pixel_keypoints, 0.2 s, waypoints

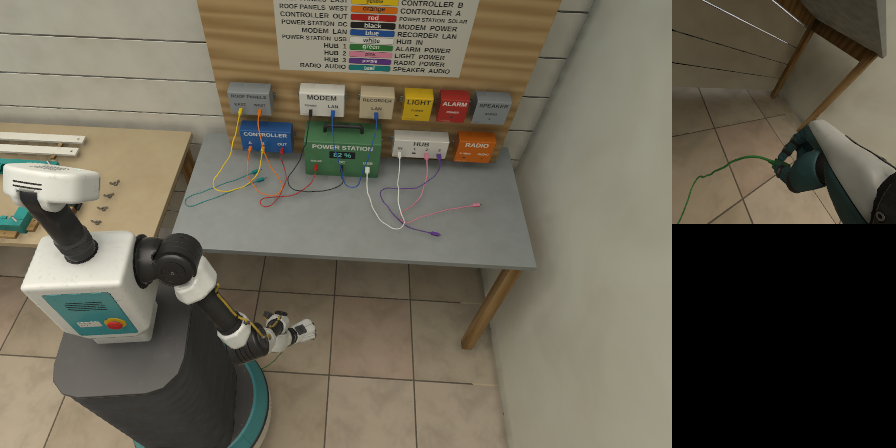R -118 416 1760, 4 43 90, 84 -51 20, 0, tips 15 41 123, 16 60 125, 7 45 63, -10 43 56, -22 42 51. Base. Camera 2168, 1 -60 -80

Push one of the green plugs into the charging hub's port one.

R484653469479670466483665469t505517492i502488496m500500500r500499501l500500500 B500500500
